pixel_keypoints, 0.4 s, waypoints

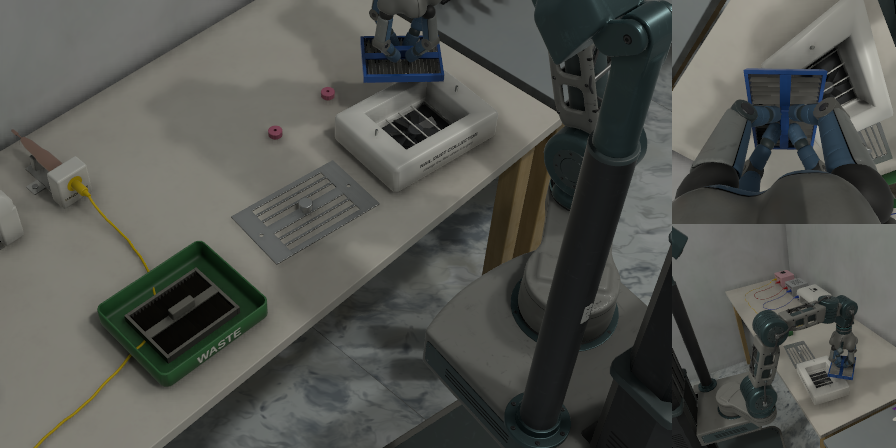R 107 -288 1798, -1 65 76, -67 56 -49, 16, tips 0 -16 157, 19 0 157, 0 19 157, -17 0 157. Camera 1290, 1 -66 -75

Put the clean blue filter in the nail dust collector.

R586201473582285473580297475t500515492i478500488m500478488r520500488
